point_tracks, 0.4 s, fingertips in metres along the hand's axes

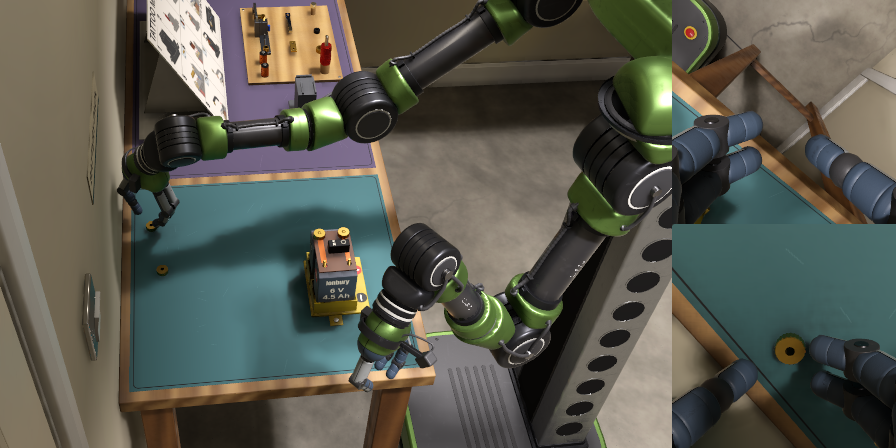R -360 -22 1757, -10 65 75, 92 35 -18, 30, tips 0 -24 146, 12 23 147, -12 23 146. L 63 231 1398, -6 66 75, -67 52 -52, 25, tips 0 21 145, 12 -21 147, -12 -20 147. Base. Camera 1365, 6 -66 -75
0: (144.3, 168.2, 1.667)
1: (136.3, 207.0, 1.761)
2: (159.2, 216.2, 1.752)
3 thumb: (0.000, -0.024, 0.146)
4 index: (0.012, 0.023, 0.147)
5 middle: (-0.012, 0.023, 0.146)
10: (384.0, 328.7, 1.308)
11: (366.4, 382.9, 1.386)
12: (385.3, 365.1, 1.409)
13 thumb: (0.000, 0.021, 0.145)
14 index: (0.012, -0.021, 0.147)
15 middle: (-0.012, -0.020, 0.147)
base: (0.000, 0.000, 0.000)

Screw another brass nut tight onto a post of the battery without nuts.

0: (145.3, 175.7, 1.681)
1: (137.3, 213.8, 1.776)
2: (160.2, 222.9, 1.767)
3 thumb: (0.000, -0.025, 0.146)
5 middle: (-0.012, 0.023, 0.147)
10: (383.9, 328.8, 1.308)
11: (366.3, 382.9, 1.386)
12: (385.3, 365.2, 1.409)
13 thumb: (0.000, 0.021, 0.146)
14 index: (0.012, -0.020, 0.147)
